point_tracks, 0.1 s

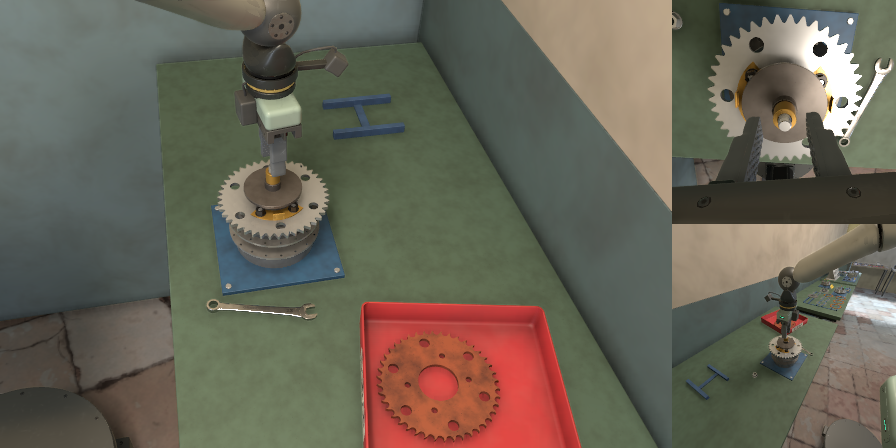R -89 -94 909, -5 68 73, 37 69 -63, 35. Camera 777, 4 -69 -73
0: (269.7, 85.3, 0.822)
1: (266.3, 144.7, 0.926)
2: (278.1, 168.9, 0.892)

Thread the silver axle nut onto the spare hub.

0: (271.8, 71.6, 0.822)
1: (265.8, 133.1, 0.925)
2: (282.4, 155.6, 0.893)
